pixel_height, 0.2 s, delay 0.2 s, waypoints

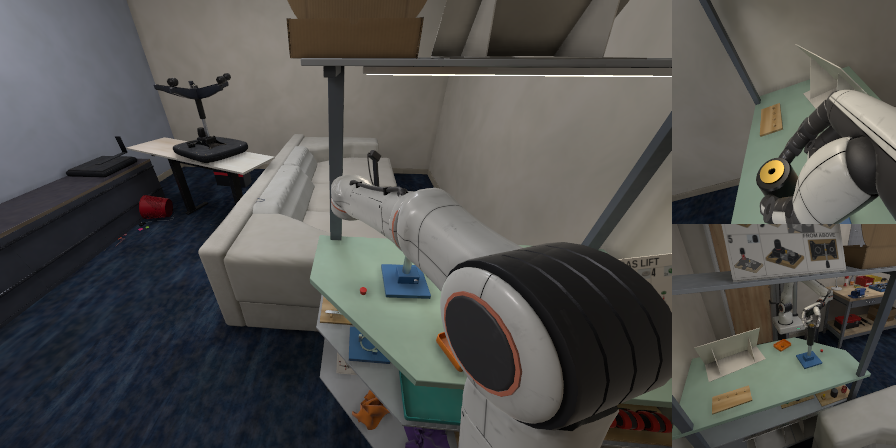R 244 392 644, 33 58 75, 92 0 -40, 27, tips 21 33 176, 21 98 177, 9 64 89, -15 61 79, -31 60 72. Base. Camera 692, 0 56 83, 100 0 0

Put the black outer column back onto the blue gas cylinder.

R414229238498500501485t501521495i503482496m500499500r500500500l501500500 B500499500
